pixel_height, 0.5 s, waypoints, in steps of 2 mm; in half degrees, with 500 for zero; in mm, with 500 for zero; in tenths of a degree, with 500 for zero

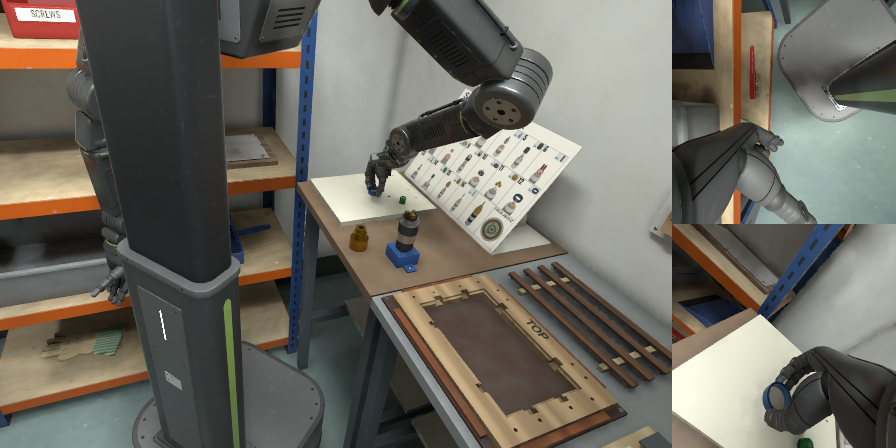R 148 510 956, 1 100 0, -36 1 93, 30, tips 13 17 104, 20 59 106, 5 60 105, -8 34 50, -18 34 45. L -480 750 745, -36 58 -73, -12 -81 -58, 81, tips 13 10 103, 18 -89 104, 3 -90 105, -11 -90 102, -24 -88 86. Base. Camera 1375, 5 55 83, 100 -9 0

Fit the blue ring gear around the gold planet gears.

R391178470499459501485t501512498i499494498m500494498r500501499l500501498 L106297312t500500500i500500500m500500500l500500500 B500500500
